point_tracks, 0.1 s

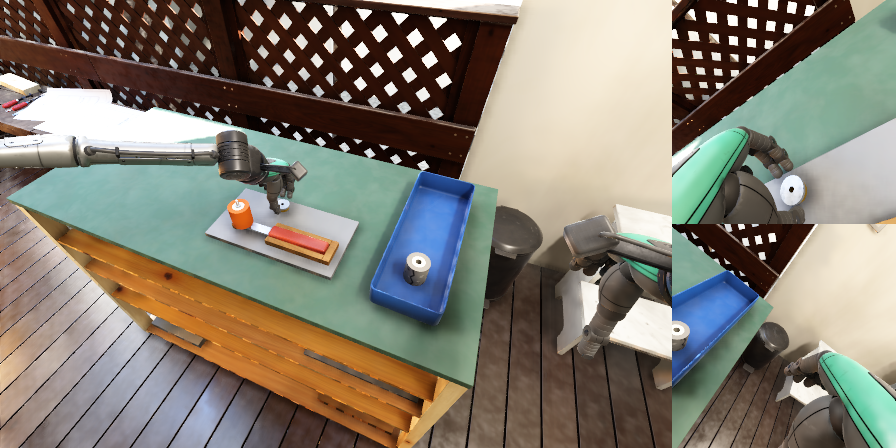R 293 92 381, 1 68 73, 41 -67 62, 96, tips 15 -12 123, 21 106 124, 4 106 126, -13 107 122, -28 104 102. L -122 -52 729, 0 67 75, -26 72 -64, 38, tips 15 -20 124, 24 -73 125, 6 -74 125, -10 -40 66, -21 -39 60. Base. Camera 541, -1 -68 -74
0: (658.3, 234.4, 0.293)
1: (587.6, 345.8, 0.345)
2: (581.6, 264.2, 0.416)
3: (0.015, -0.012, 0.123)
4: (0.021, 0.106, 0.124)
5: (0.004, 0.106, 0.126)
6: (-0.013, 0.107, 0.122)
7: (-0.028, 0.104, 0.102)
10: (272.8, 156.1, 0.640)
11: (275.9, 208.8, 0.710)
12: (285.3, 191.3, 0.748)
13: (0.015, -0.020, 0.124)
14: (0.024, -0.073, 0.125)
15: (0.006, -0.074, 0.125)
16: (-0.010, -0.040, 0.066)
17: (-0.021, -0.039, 0.060)
base: (0.000, 0.000, 0.000)

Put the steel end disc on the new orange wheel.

0: (658.3, 234.4, 0.292)
1: (587.7, 345.8, 0.345)
2: (581.6, 264.2, 0.416)
5: (0.004, 0.105, 0.125)
10: (273.3, 159.1, 0.645)
11: (276.3, 211.1, 0.716)
12: (285.7, 193.6, 0.753)
15: (0.006, -0.074, 0.126)
